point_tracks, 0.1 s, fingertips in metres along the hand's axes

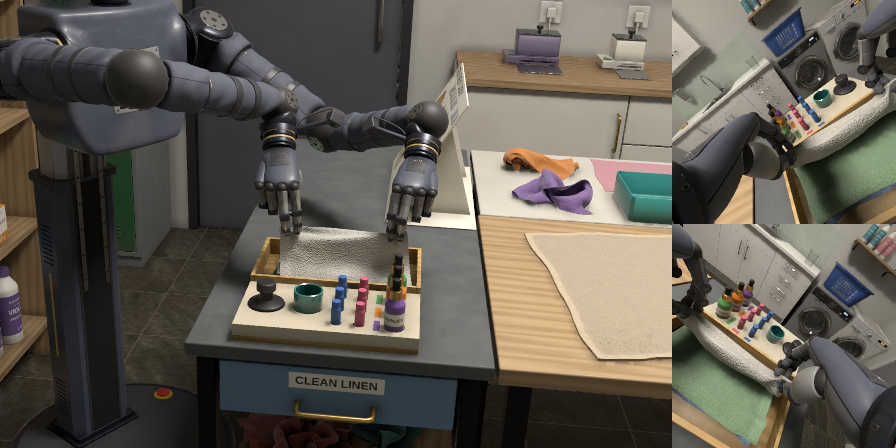R -77 3 1524, 6 96 28, 1 28 -96, 2, tips 11 41 123, 24 55 125, 6 61 125, -10 43 56, -22 42 51. L 106 15 1507, -15 98 16, 17 -14 98, 1, tips 22 -42 123, 23 -60 126, 7 -56 124, -11 -43 56, -22 -42 51. Base. Camera 689, 4 -93 -38
0: (285.7, 157.6, 1.490)
1: (291.0, 223.1, 1.534)
2: (290.6, 226.7, 1.513)
3 thumb: (0.011, 0.041, 0.123)
4 index: (0.024, 0.055, 0.125)
5 middle: (0.006, 0.061, 0.125)
6 ring: (-0.010, 0.043, 0.056)
7 little: (-0.022, 0.042, 0.051)
10: (407.6, 163.4, 1.488)
11: (396.9, 231.0, 1.518)
12: (395.7, 232.8, 1.497)
13 thumb: (0.022, -0.042, 0.123)
14 index: (0.023, -0.060, 0.126)
15 middle: (0.007, -0.056, 0.124)
16 ring: (-0.011, -0.043, 0.056)
17 little: (-0.022, -0.042, 0.051)
base: (0.000, 0.000, 0.000)

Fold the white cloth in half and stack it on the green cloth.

0: (286.5, 159.2, 1.502)
1: (291.8, 224.2, 1.545)
2: (291.4, 227.4, 1.526)
3 thumb: (0.017, 0.058, 0.117)
4 index: (0.022, 0.048, 0.121)
5 middle: (0.005, 0.050, 0.120)
7 little: (-0.021, 0.041, 0.052)
10: (407.4, 165.2, 1.499)
11: (396.6, 232.3, 1.529)
12: (395.5, 234.0, 1.509)
13 thumb: (0.018, -0.058, 0.116)
14 index: (0.022, -0.048, 0.121)
15 middle: (0.006, -0.049, 0.121)
17 little: (-0.021, -0.042, 0.052)
